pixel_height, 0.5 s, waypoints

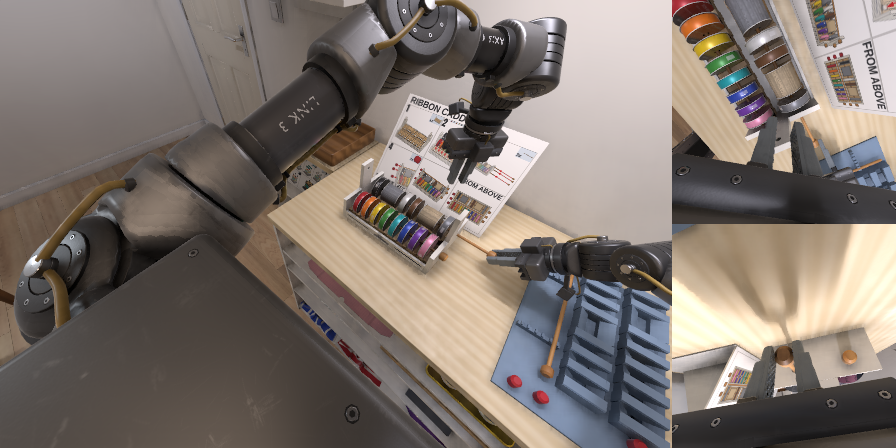R 423 572 364, -49 72 49, -71 0 -70, 21. L 294 398 479, 0 100 0, 100 0 10, 18. Base. Head 40 50. Camera 627, 0 77 64, 100 0 0

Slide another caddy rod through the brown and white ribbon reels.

R471242056500500500491 L459177233500529500500 B500500500 E500500
